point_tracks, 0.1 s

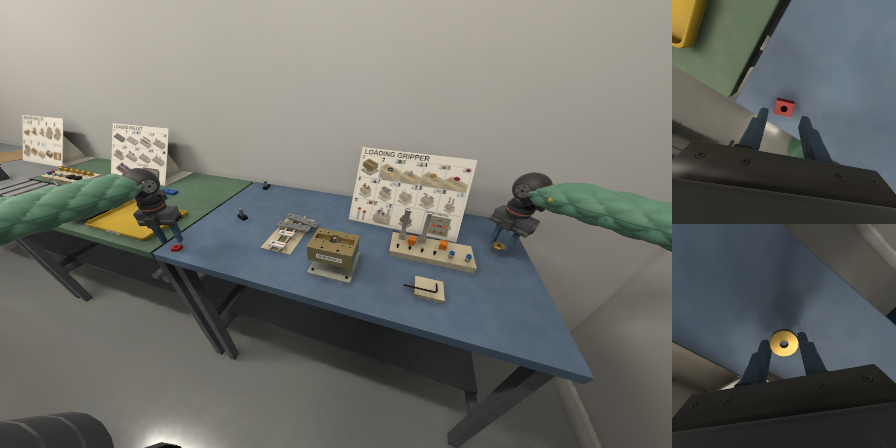R 559 67 761, 1 81 58, 48 51 -71, 38. L -568 51 774, 0 81 58, 100 -4 6, 44. Base. Camera 543, 0 -81 -58
0: (516.2, 213.1, 0.691)
1: (491.3, 237.9, 0.782)
2: (508.5, 247.6, 0.740)
10: (154.1, 208.3, 0.704)
11: (180.0, 237.4, 0.776)
12: (160.8, 238.3, 0.772)
base: (0.000, 0.000, 0.000)

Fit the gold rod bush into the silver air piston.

0: (503.3, 208.5, 0.678)
1: (480.6, 235.4, 0.764)
2: (495.1, 243.2, 0.731)
10: (154.1, 208.4, 0.704)
11: (180.0, 237.5, 0.776)
12: (160.8, 238.4, 0.772)
